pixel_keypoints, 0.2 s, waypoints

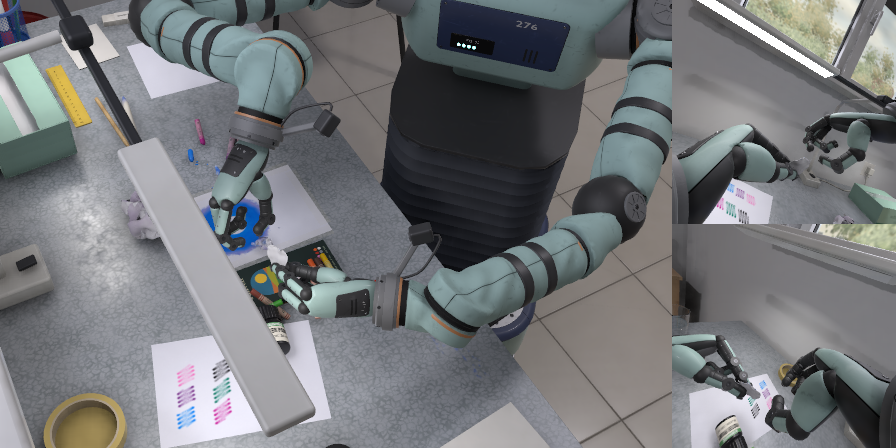R -101 20 993, 15 85 51, -68 46 -56, 7, tips 15 26 91, 15 54 92, 6 36 62. L -62 52 991, -71 -39 58, 70 -37 61, 0, tips 12 -37 105, 13 -46 106, 5 -38 53. Camera 963, 4 -64 -77

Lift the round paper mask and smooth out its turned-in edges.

R395387502422518499407530501t500500500m500500499 L506627512440556511428567511t505465480i508536478m500500500
